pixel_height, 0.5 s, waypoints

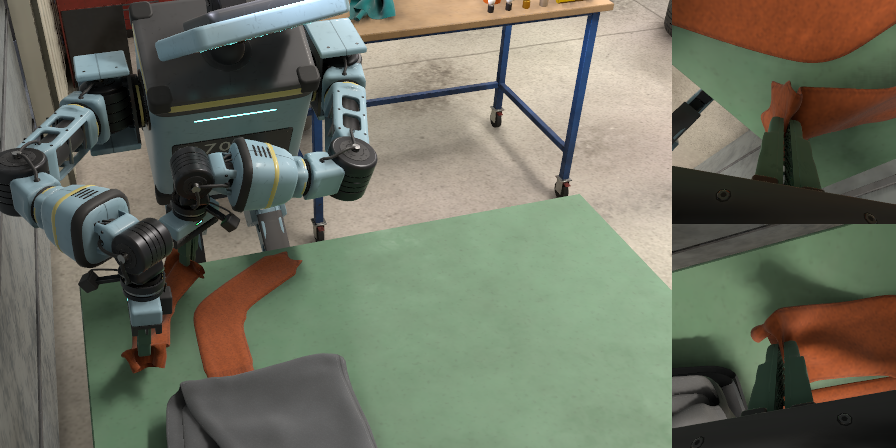R -324 1004 1034, -12 99 -4, -28 0 96, 4. L -285 1005 1276, -15 98 11, -59 -1 -81, 4. Base. Camera 1091, 0 59 81, 100 0 0

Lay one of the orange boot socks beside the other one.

R183308127504505487501 L226225126493505490501 B500500500
